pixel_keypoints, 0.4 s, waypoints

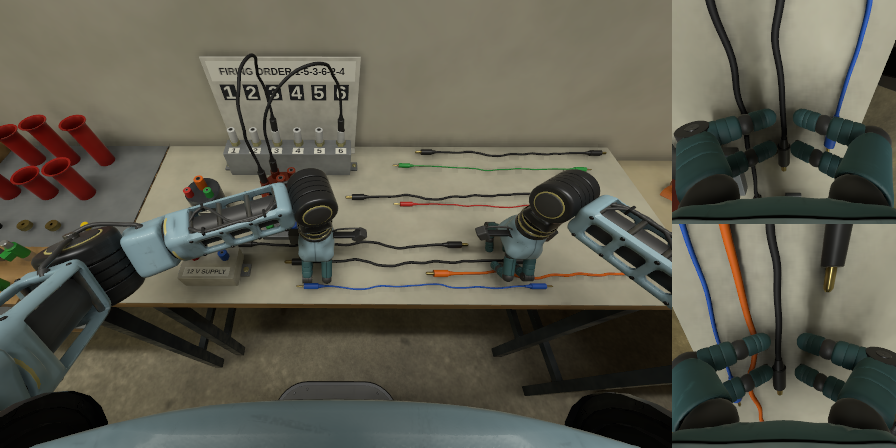R 349 78 631, 0 55 84, 0 -84 55, 22, tips 19 -19 109, 19 19 109, -19 19 109, -19 -19 109. L -36 81 621, 0 54 84, 0 84 -54, 14, tips 19 15 109, 19 -15 109, -19 -15 109, -19 15 109. Base. Head 0 57. Camera 571, 0 -54 -84

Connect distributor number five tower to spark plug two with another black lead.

R685503518659561513652531518t500499500i500500500m500501500r500501500 L479517516482571511483546516t500500500i500500500m500500500r500500500 B500500500 E499500
